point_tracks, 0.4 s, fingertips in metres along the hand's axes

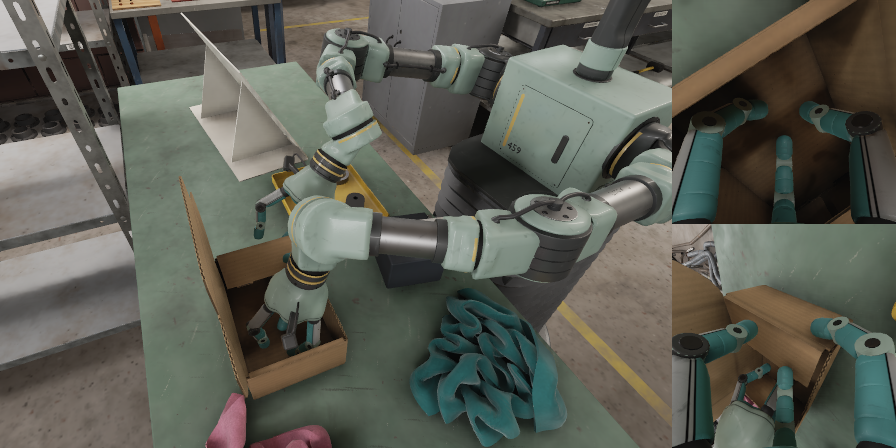R -102 31 691, -54 78 30, 83 44 35, 59, tips 0 -37 147, 33 18 147, -32 20 147. L -91 185 629, -32 76 57, -85 4 -52, 37, tips 0 26 147, 23 -13 147, -24 -14 147. Base. Camera 1460, 3 -71 -71
0: (313.4, 186.2, 0.655)
1: (258.4, 230.8, 0.677)
2: (297.1, 249.6, 0.705)
3 thumb: (0.000, -0.037, 0.147)
4 index: (0.033, 0.018, 0.147)
5 middle: (-0.032, 0.020, 0.147)
10: (298.8, 287.7, 0.561)
11: (262.9, 339.8, 0.614)
12: (295.3, 333.0, 0.644)
13 thumb: (0.000, 0.026, 0.147)
14 index: (0.023, -0.013, 0.147)
15 middle: (-0.024, -0.014, 0.147)
base: (0.000, 0.000, 0.000)

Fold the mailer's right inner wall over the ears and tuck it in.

0: (305.7, 189.0, 0.648)
1: (247.5, 231.2, 0.672)
2: (291.9, 254.1, 0.699)
3 thumb: (0.000, -0.043, 0.147)
4 index: (0.036, 0.023, 0.146)
5 middle: (-0.037, 0.022, 0.146)
10: (298.8, 295.6, 0.576)
11: (256.7, 348.1, 0.622)
12: (303.1, 337.6, 0.666)
14 index: (0.035, -0.028, 0.150)
15 middle: (-0.040, -0.028, 0.151)
